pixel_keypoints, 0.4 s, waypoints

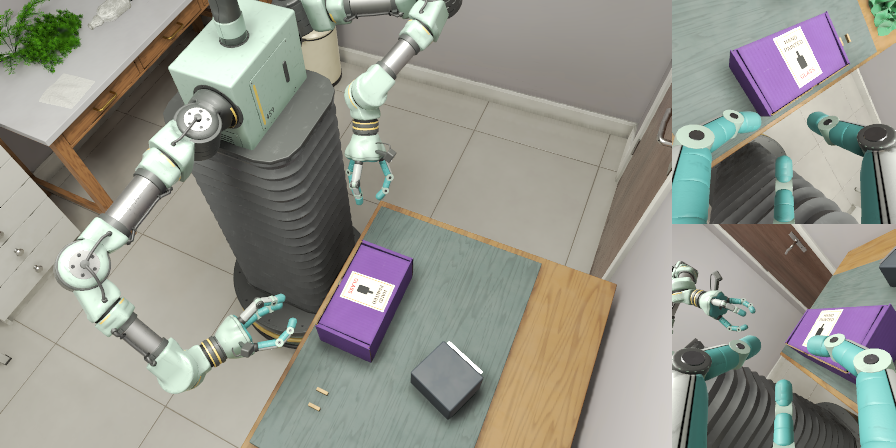R -116 185 1182, 81 -46 36, 12 73 67, 50, tips 0 -33 147, 29 17 147, -29 16 147. L 70 -70 1312, 2 93 38, -43 35 -83, 50, tips 0 33 147, 28 -16 147, -28 -17 147. Base. Camera 1314, -10 -54 -83

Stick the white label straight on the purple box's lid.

done
